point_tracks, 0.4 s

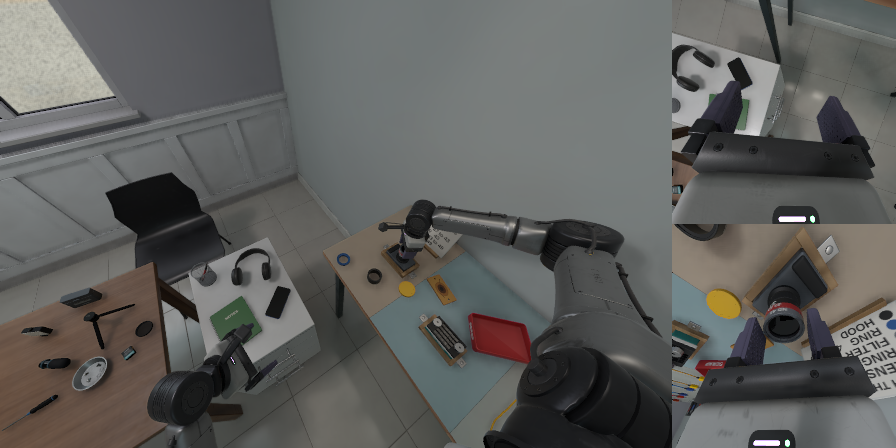R 252 86 797, 0 64 77, 2 -77 64, 53. L -189 300 539, 42 4 90, 65 68 -33, 94. Base. Camera 769, 0 -64 -77
0: (415.3, 226.0, 0.704)
1: (407.7, 255.9, 0.774)
2: (404.0, 238.8, 0.820)
10: (209.9, 376.8, 0.430)
11: (269.4, 369.0, 0.520)
12: (244.1, 327.9, 0.558)
base: (0.000, 0.000, 0.000)

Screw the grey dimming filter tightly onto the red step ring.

0: (415.3, 226.0, 0.704)
1: (407.5, 255.2, 0.776)
2: (404.2, 239.5, 0.818)
10: (209.9, 377.0, 0.430)
11: (269.4, 369.1, 0.520)
12: (244.1, 328.0, 0.558)
